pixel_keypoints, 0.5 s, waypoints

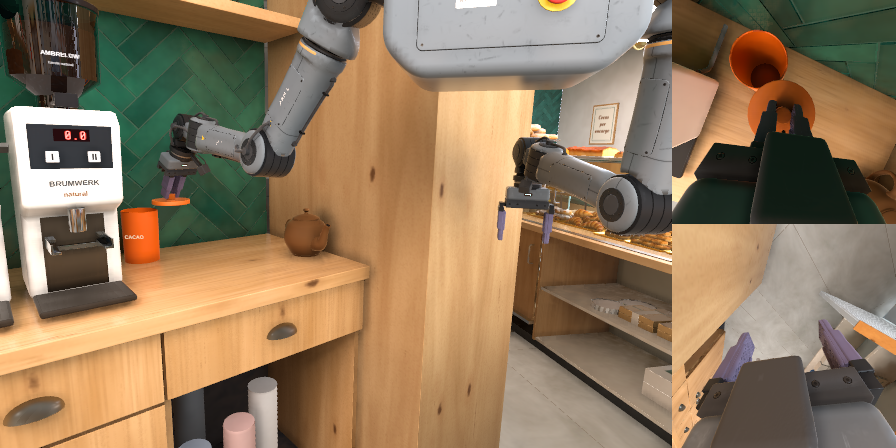R 468 31 1053, -2 98 18, 96 7 -29, 94. L -481 -92 1218, -41 79 45, 59 -14 79, 22. Base. Camera 346, 2 -98 -18

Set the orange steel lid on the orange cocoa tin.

R689446500660514500709520500 L314398505309451497302451512 B500500500
